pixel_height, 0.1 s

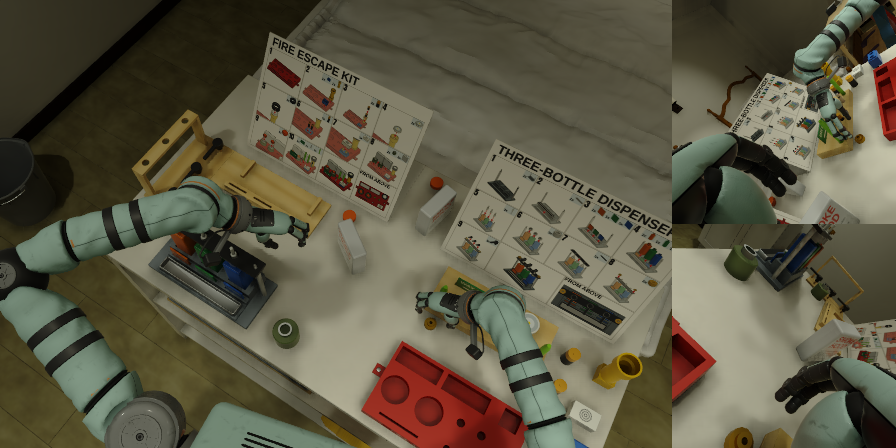R 208 1128 356, 0 100 0, -81 0 58, 54, tips 12 6 104, 20 72 105, 5 72 105. L -90 927 434, 21 98 3, -97 22 -13, 37, tips 13 -14 104, 20 -64 106, 5 -64 106. Base. Camera 1192, 0 89 45, 100 0 0

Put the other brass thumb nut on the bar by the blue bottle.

R434316055501504500499t500500500i500500500m500500500 L286241265500500500501t500500500 B500500500
